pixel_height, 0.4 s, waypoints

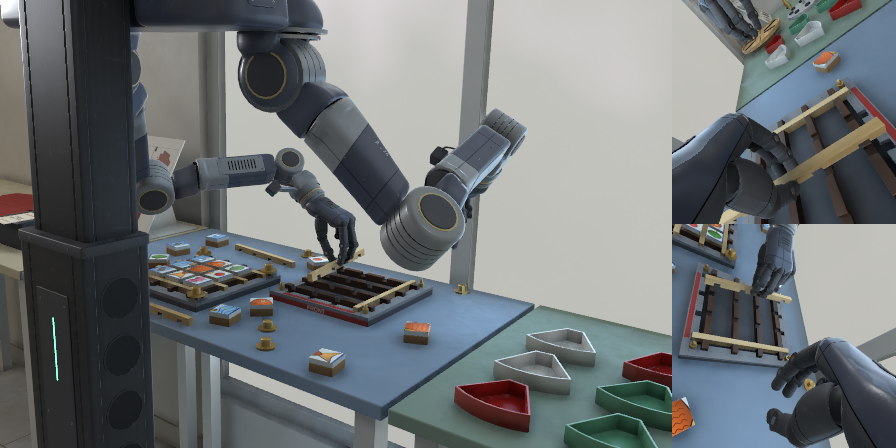R 218 318 1251, 0 100 0, -40 0 92, 18, tips 15 30 124, 24 64 126, 7 64 125, -10 40 66, -22 39 60. L 14 415 1441, 14 98 -11, -84 17 51, 8, tips 15 -35 124, 23 -58 126, 6 -58 125, -10 -43 56, -22 -42 51. Base. Camera 491, 1 23 97, 100 -2 0

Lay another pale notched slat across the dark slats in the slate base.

R447238173500500500501t500501500i500500500m500500500r500500500l500500500 L342266060500510495492t501491497i499505498m500505498r500500500l500500500 B500500500
